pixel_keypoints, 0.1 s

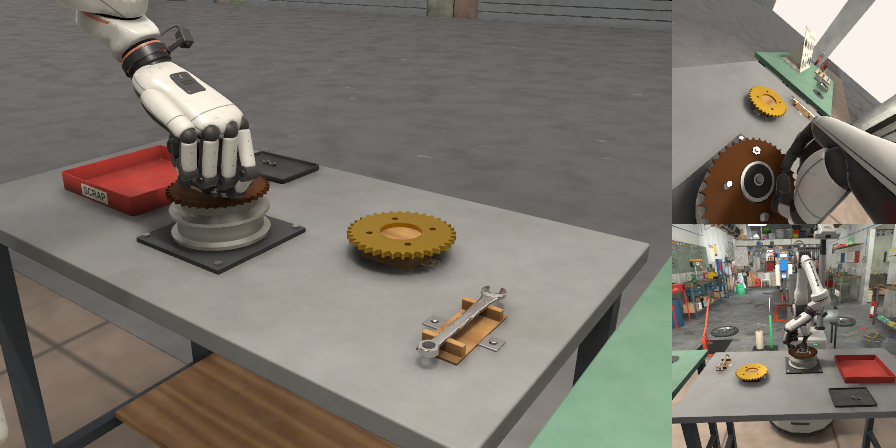R -169 -35 931, 1 92 39, 85 20 -49, 0, tips 24 51 154, 26 80 156, 9 61 93, -14 58 83, -30 58 75. Base. Camera 409, -1 -92 -39

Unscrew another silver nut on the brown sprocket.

R373336499373461495387462503t501505498i500496498m500501497r500501497l500501498 B500500500
